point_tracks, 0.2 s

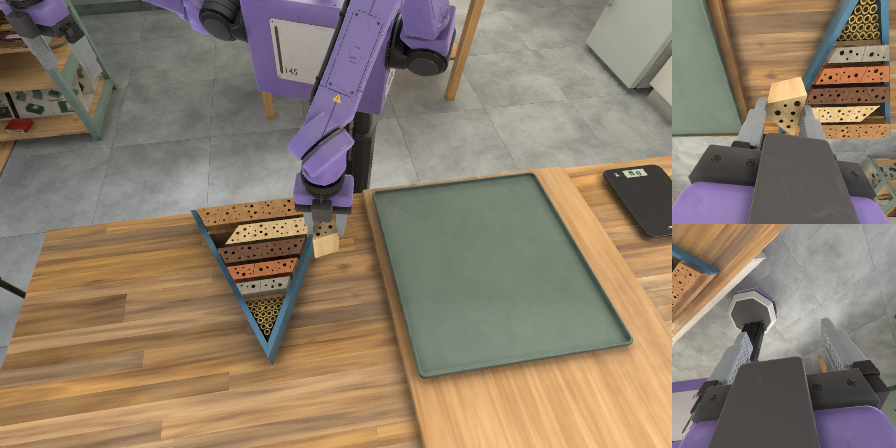R -521 -313 739, 0 56 83, -96 -24 17, 94. L -18 3 708, 1 56 83, -100 -6 6, 45. Base. Camera 787, 0 -56 -83
0: (28.3, -0.6, 0.640)
1: (94.1, 68.8, 0.730)
2: (45.6, 58.8, 0.749)
10: (322.6, 183.5, 0.609)
11: (308.1, 223.7, 0.710)
12: (342.5, 225.7, 0.707)
base: (0.000, 0.000, 0.000)

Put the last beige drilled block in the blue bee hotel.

0: (28.2, -0.6, 0.640)
1: (94.1, 68.9, 0.730)
2: (45.6, 58.8, 0.749)
10: (281.4, 184.3, 0.608)
11: (276.8, 219.7, 0.715)
12: (301.5, 231.3, 0.700)
